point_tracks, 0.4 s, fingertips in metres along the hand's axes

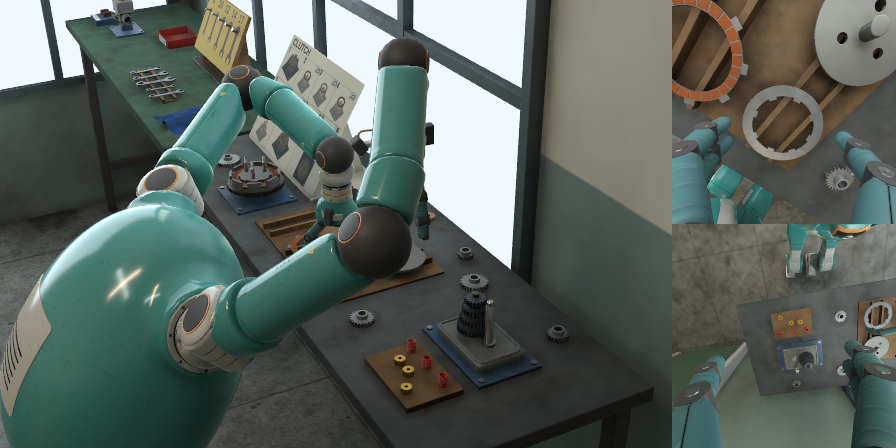R 105 -25 1499, 4 87 49, -33 -45 83, 126, tips 0 -75 146, 12 74 147, -12 74 147. L 8 74 1957, 4 87 49, 88 20 -44, 114, tips 0 66 145, 12 -65 146, -12 -64 146. Base. Camera 1070, -4 -87 -49
0: (403.0, 135.1, 1.441)
1: (422.1, 228.2, 1.438)
2: (385.6, 186.8, 1.560)
3 thumb: (0.000, -0.075, 0.146)
4 index: (0.012, 0.074, 0.147)
5 middle: (-0.012, 0.074, 0.147)
10: (336.4, 207.1, 1.898)
11: (368.5, 267.1, 1.928)
12: (310.0, 252.6, 1.986)
13 thumb: (0.000, 0.066, 0.145)
14 index: (0.012, -0.065, 0.146)
15 middle: (-0.012, -0.064, 0.146)
base: (0.000, 0.000, 0.000)

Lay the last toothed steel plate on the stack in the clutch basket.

10: (336.5, 218.6, 1.911)
11: (368.5, 278.1, 1.940)
12: (310.5, 263.2, 1.999)
14 index: (0.012, -0.066, 0.146)
15 middle: (-0.012, -0.064, 0.147)
